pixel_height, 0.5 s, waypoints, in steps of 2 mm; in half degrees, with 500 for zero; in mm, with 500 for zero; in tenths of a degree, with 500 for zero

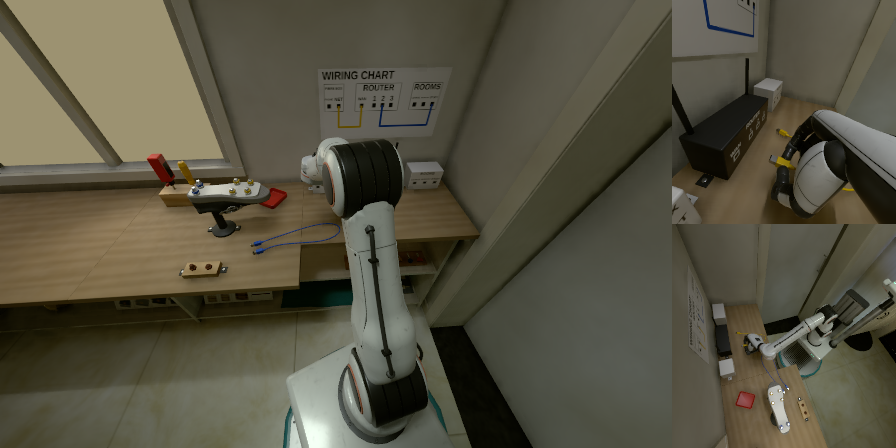R 87 586 758, 8 89 45, 99 -10 1, 0, tips 25 51 154, 26 81 155, 9 63 89, -14 61 79, -31 59 72. Base. Camera 1424, 0 71 71, 100 0 0

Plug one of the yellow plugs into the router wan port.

R355195408t502517491i502486494m500500500r500500500l501499501 B500501500
